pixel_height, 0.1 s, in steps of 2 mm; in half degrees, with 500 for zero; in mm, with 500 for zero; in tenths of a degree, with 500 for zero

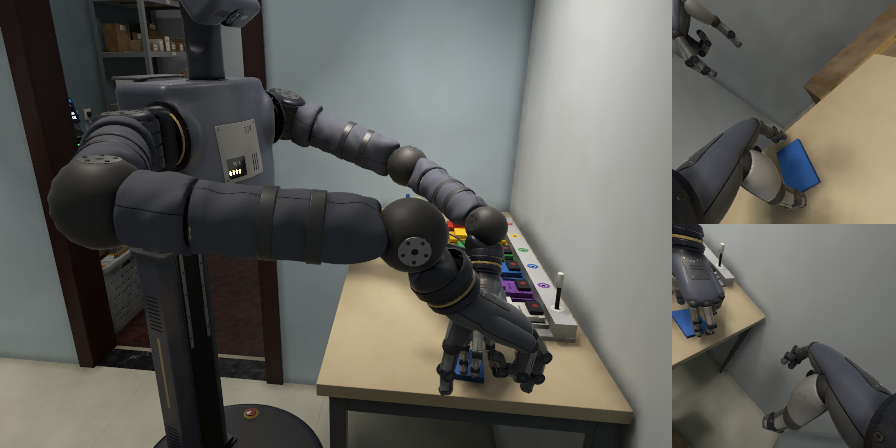R 172 363 457, 0 100 -1, 99 0 13, 79, tips 15 0 125, 24 93 126, 6 94 126, -10 40 66, -21 39 60. L 227 490 695, 0 100 0, 25 0 97, 85, tips 15 3 125, 23 -95 127, 6 -99 125, -10 -40 66, -22 -39 60. Base. Camera 1346, 0 34 94, 100 1 0

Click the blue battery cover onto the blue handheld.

R485379491500500500501i500500500m500500500l500500500 L467357420500500500494t500496500i500496498m500505500r500500500l500500500 B500500500
